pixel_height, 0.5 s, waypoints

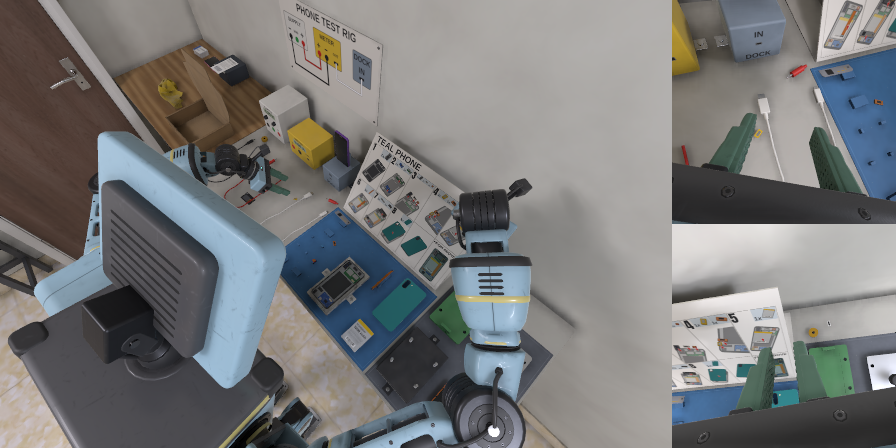R 294 622 374, 36 85 38, 72 0 -70, 20. L -217 826 680, 67 74 12, 18 -1 -98, 54. Base. Camera 945, -5 85 53, 100 5 0

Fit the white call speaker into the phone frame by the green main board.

R508243262497498502500 L284184118 B500500500
